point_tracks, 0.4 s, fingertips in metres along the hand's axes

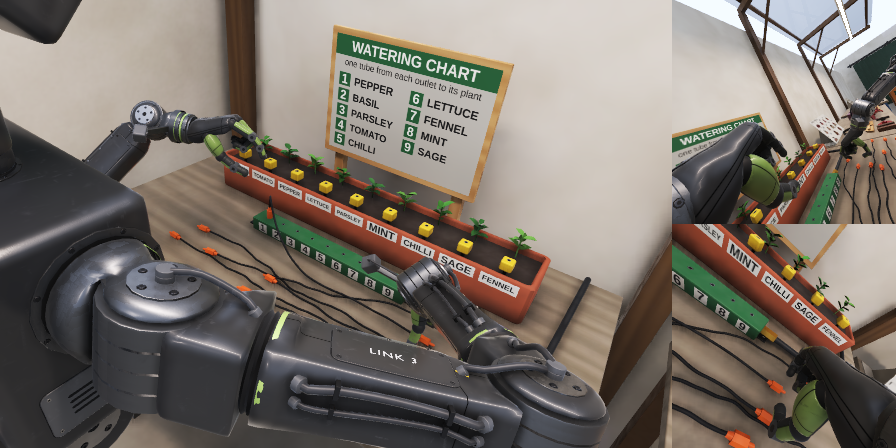R 161 202 845, -8 83 55, 59 -41 70, 26, tips 16 19 107, 16 75 108, 6 43 74, -10 40 66, -21 39 60. L -167 -124 901, 67 72 18, -73 59 35, 23, tips 15 -20 125, 15 -73 125, 6 -43 74, -10 -40 66, -21 -39 59. Base. Camera 664, 8 -83 -56
0: (434.8, 282.6, 0.778)
1: (415.9, 338.5, 0.829)
2: (427.1, 324.4, 0.861)
3 thumb: (0.016, 0.019, 0.107)
4 index: (0.016, 0.075, 0.108)
5 middle: (0.006, 0.043, 0.074)
6 ring: (-0.010, 0.040, 0.066)
7 little: (-0.021, 0.039, 0.060)
10: (207.3, 114.5, 0.879)
11: (243.6, 167.5, 0.908)
12: (258.0, 153.7, 0.893)
13 thumb: (0.015, -0.020, 0.125)
14 index: (0.015, -0.073, 0.125)
15 middle: (0.006, -0.043, 0.074)
16 ring: (-0.010, -0.040, 0.066)
17 little: (-0.021, -0.039, 0.059)
base: (0.000, 0.000, 0.000)

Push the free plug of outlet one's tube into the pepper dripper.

0: (438.9, 292.3, 0.800)
1: (421.3, 344.9, 0.853)
2: (430.1, 333.5, 0.879)
3 thumb: (0.017, 0.024, 0.107)
4 index: (0.017, 0.067, 0.108)
5 middle: (0.006, 0.044, 0.074)
7 little: (-0.022, 0.039, 0.060)
10: (207.4, 114.5, 0.879)
11: (243.7, 167.5, 0.908)
12: (258.0, 153.8, 0.893)
15 middle: (0.006, -0.044, 0.075)
16 ring: (-0.010, -0.041, 0.066)
